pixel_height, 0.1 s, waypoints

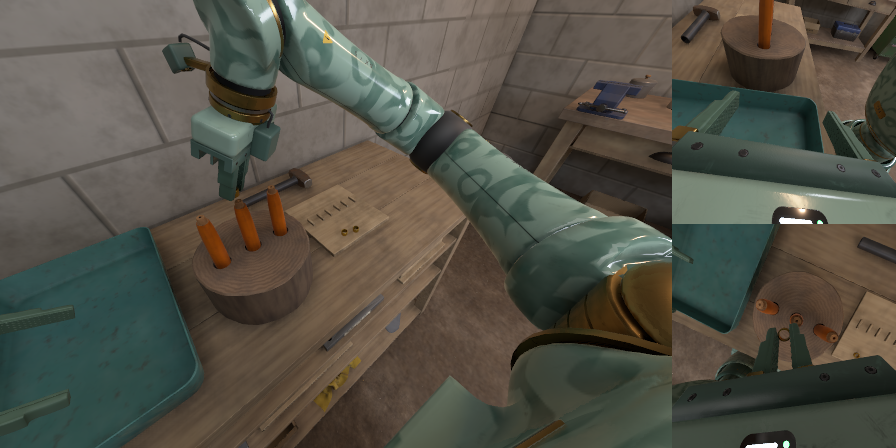R -152 201 296, -37 92 8, 21 0 98, 16. L -339 317 108, 73 42 53, 58 3 -82, 110. Base. Head -36 43. Camera 464, 0 68 73, 100 0 0

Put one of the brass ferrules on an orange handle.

R213199249500500500485 L056353147 B500500500
